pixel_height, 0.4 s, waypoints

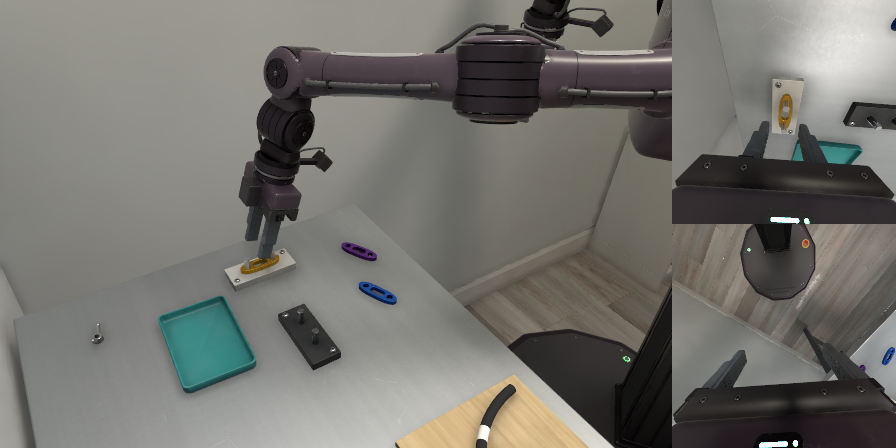R 340 425 925, 0 100 0, -37 0 -93, 110. L -125 576 712, -25 96 -14, 50 0 -87, 42. Camera 641, 0 60 80, 100 0 0

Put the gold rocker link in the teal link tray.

R526100216500500500500 L259255036499499500500
